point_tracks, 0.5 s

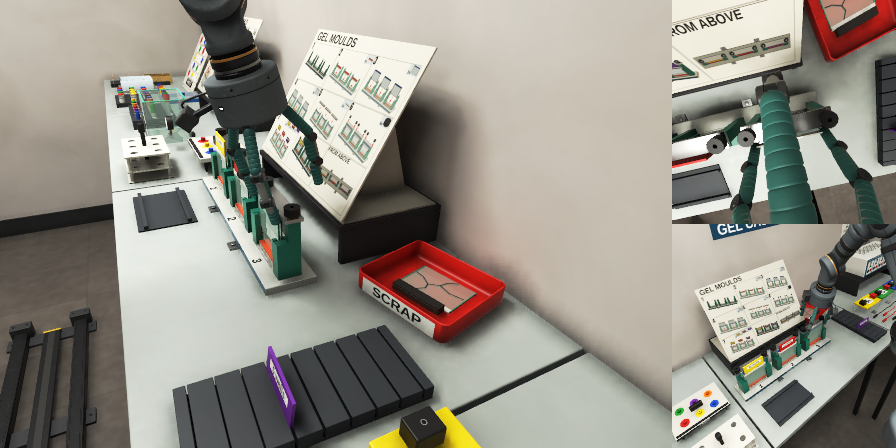R -85 -43 668, 22 80 56, 82 16 -55, 113. Base. Camera 399, 2 -88 -47
0: (257.2, 125.4, 0.601)
1: (251.7, 190.7, 0.705)
2: (314.7, 201.5, 0.632)
base: (0.000, 0.000, 0.000)

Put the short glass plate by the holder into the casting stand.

0: (259.2, 133.9, 0.608)
1: (253.4, 197.5, 0.710)
2: (314.7, 209.1, 0.639)
